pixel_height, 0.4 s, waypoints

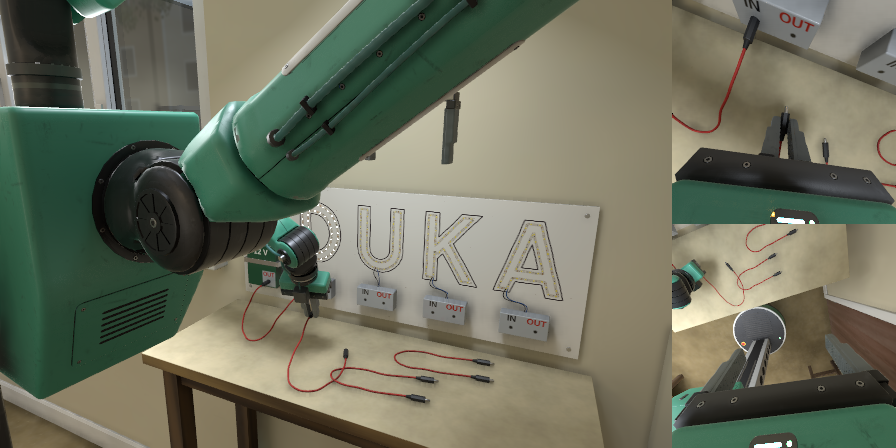R 103 42 623, 0 100 0, 84 0 -54, 110. L -60 446 958, 11 91 41, 96 0 -26, 11. Camera 532, 0 23 97, 100 0 0

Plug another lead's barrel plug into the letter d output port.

R406153490500500500500 L312296099500520500489
